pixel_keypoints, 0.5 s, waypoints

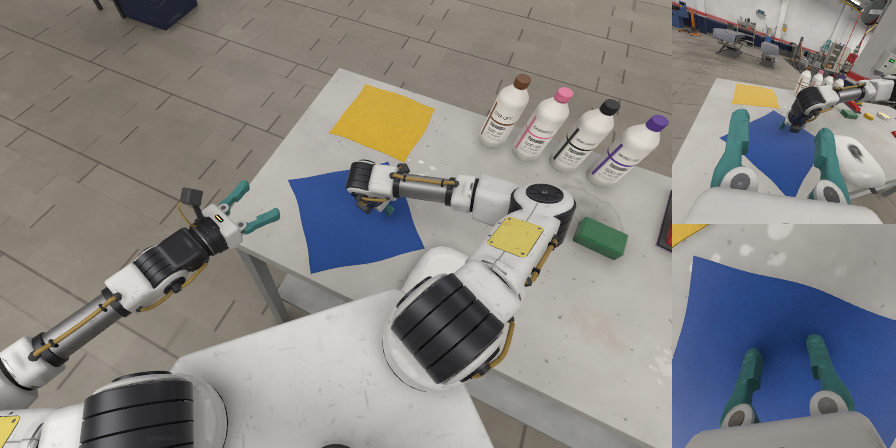R 110 -53 898, 28 19 94, 73 60 -34, 49. L -140 -41 639, 70 -59 41, 72 60 -36, 72. Camera 773, 0 -49 -87

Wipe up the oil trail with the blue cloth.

R560443506556453504574473507 L365525500438487500406444500
